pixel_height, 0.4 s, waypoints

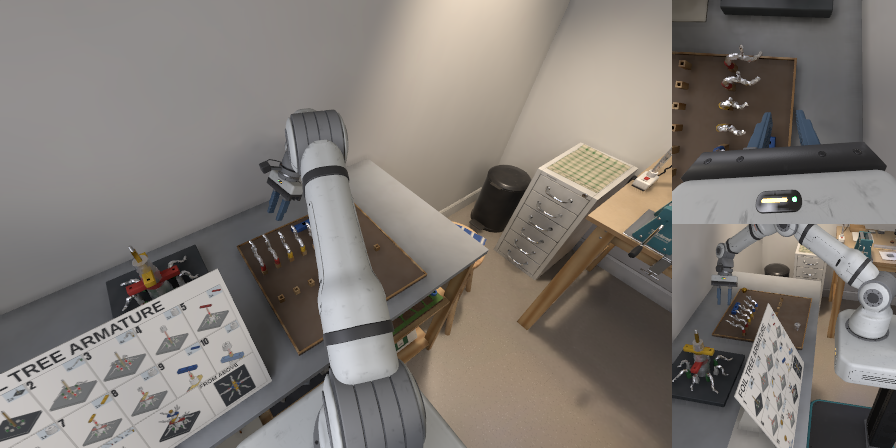R -184 688 708, -37 86 -33, -67 0 74, 34. Base. Camera 781, 0 72 69, 100 0 0

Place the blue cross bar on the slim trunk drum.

R299215060499511500500 B500500500
